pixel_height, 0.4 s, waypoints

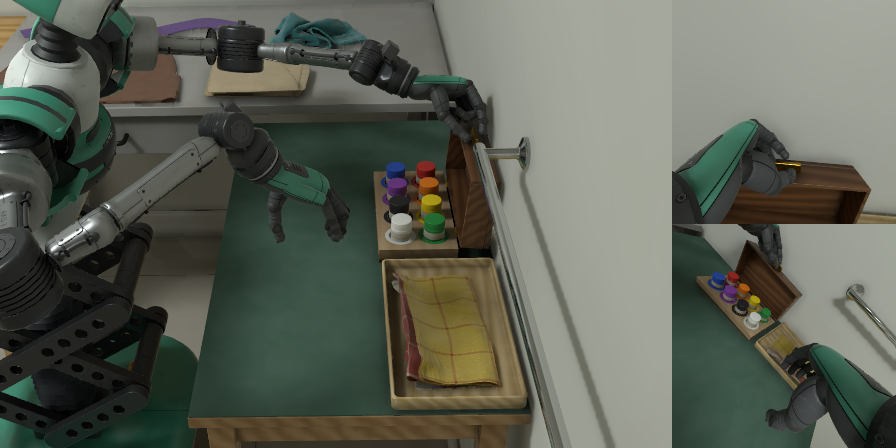R -60 736 1028, 0 100 0, 97 0 26, 63, tips 15 8 124, 21 86 125, 4 86 125, -13 87 122, -27 89 109. L 226 712 1283, 43 65 -62, -90 28 -34, 7, tips 15 -31 125, 16 -62 126, 6 -44 74, -10 -40 66, -22 -39 59. Base. Camera 898, -1 58 82, 100 2 0

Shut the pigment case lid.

R304229163500500500501t500500500i500500500m500500500r500501500l500500500 L473132183500500500495t500493500i501506500m500500500r500500500l501500500 B500500500
